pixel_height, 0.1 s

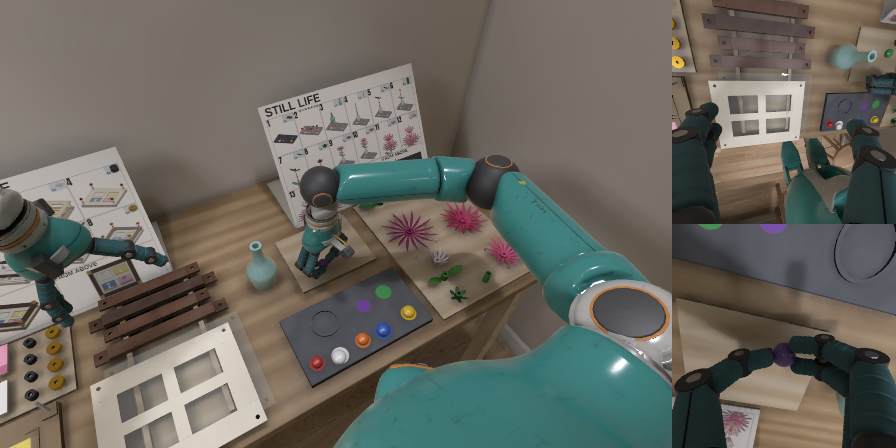R -34 700 503, -1 100 1, -70 0 -71, 13, tips 0 -17 129, 12 13 131, -12 13 131. L -330 484 314, 20 97 14, 85 -24 46, 126, tips 0 75 145, 12 -74 147, -12 -74 147. Base. Camera 750, -1 75 66, 100 1 0

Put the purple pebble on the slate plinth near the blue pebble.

R340280050499500500487t500505498i500496498m500495498 L110285265500500500500 B500500500
